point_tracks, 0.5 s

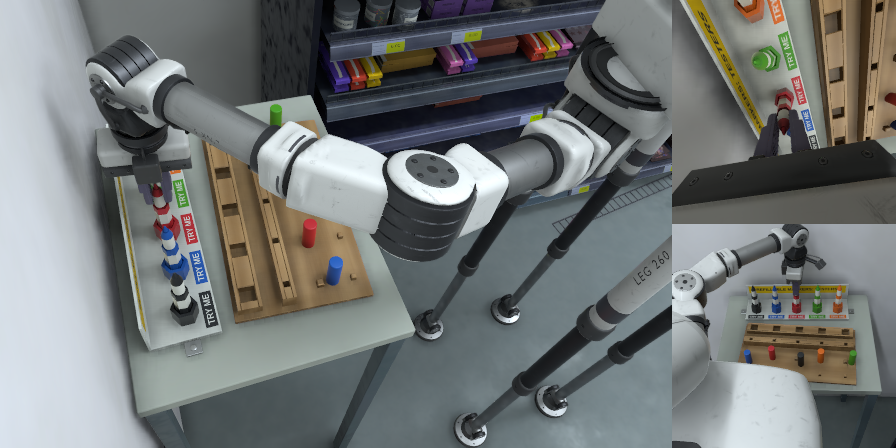R -261 -45 800, -10 56 82, 97 -14 22, 16. Base. Camera 776, 11 -56 -82
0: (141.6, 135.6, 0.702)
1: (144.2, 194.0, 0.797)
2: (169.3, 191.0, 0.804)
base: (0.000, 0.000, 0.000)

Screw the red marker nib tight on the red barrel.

0: (141.5, 136.2, 0.703)
1: (152.1, 186.8, 0.806)
2: (161.4, 199.1, 0.796)
